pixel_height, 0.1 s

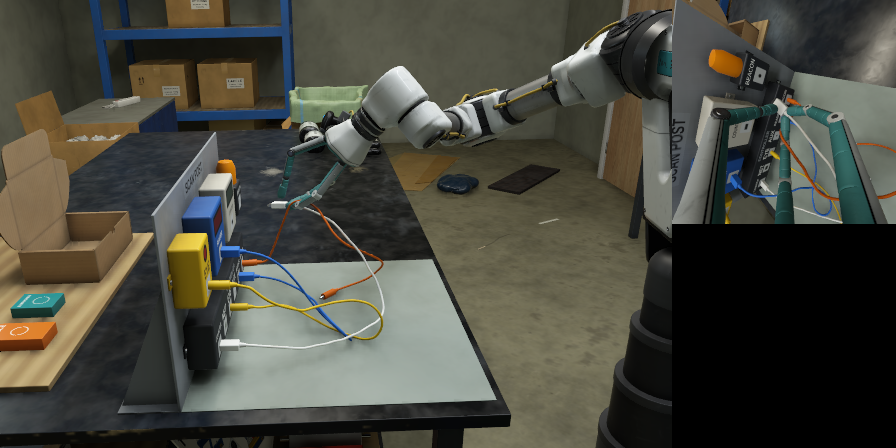R -95 357 1059, -68 71 19, 68 71 -18, 12, tips 0 -18 199, 8 7 201, -6 6 200. Camera 541, -1 36 93, 100 2 0

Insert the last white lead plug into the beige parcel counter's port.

R282189218499477501488t500500500i489498497m511498496
